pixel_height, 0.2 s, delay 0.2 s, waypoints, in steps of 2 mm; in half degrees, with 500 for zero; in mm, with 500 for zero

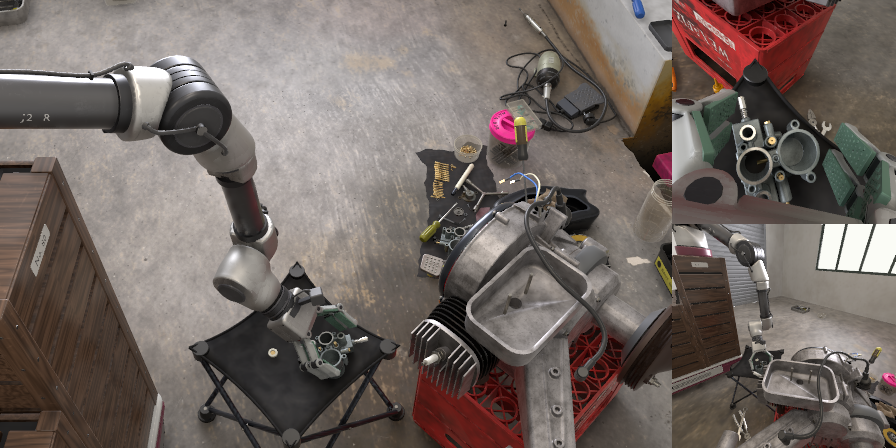R -10 1233 704, 70 69 -21, -31 2 -95, 97. Camera 1564, -1 77 63, 100 1 0

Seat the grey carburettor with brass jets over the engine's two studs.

R337347166501500501468
